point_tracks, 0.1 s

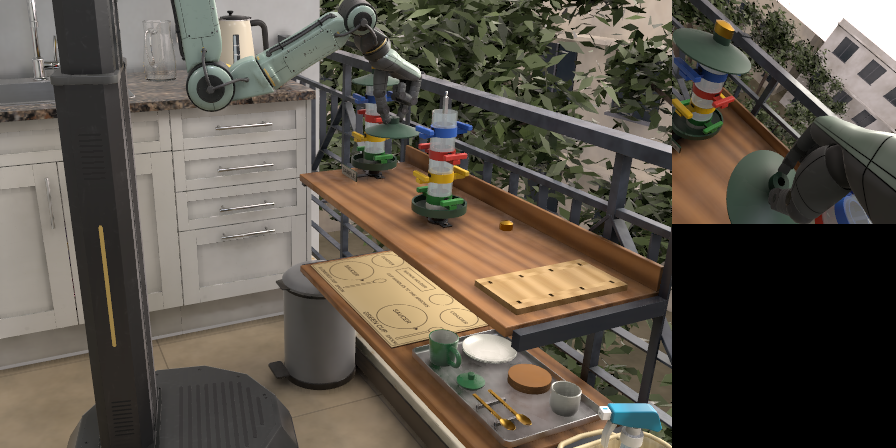R 136 -254 1639, -1 93 36, 84 -19 51, 10, tips 20 35 148, 21 75 150, 8 54 76, -13 52 68. Base. Camera 570, 1 -93 -36
0: (394.9, 62.4, 1.596)
1: (387.9, 115.1, 1.632)
2: (398.0, 113.7, 1.647)
3: (0.020, 0.035, 0.148)
4: (0.021, 0.075, 0.150)
5: (0.008, 0.054, 0.076)
6: (-0.013, 0.052, 0.068)
base: (0.000, 0.000, 0.000)

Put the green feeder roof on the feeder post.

0: (402.0, 40.7, 1.569)
1: (396.0, 94.5, 1.607)
2: (403.0, 93.8, 1.617)
3: (0.022, 0.053, 0.143)
4: (0.024, 0.057, 0.144)
5: (0.008, 0.053, 0.076)
6: (-0.013, 0.051, 0.068)
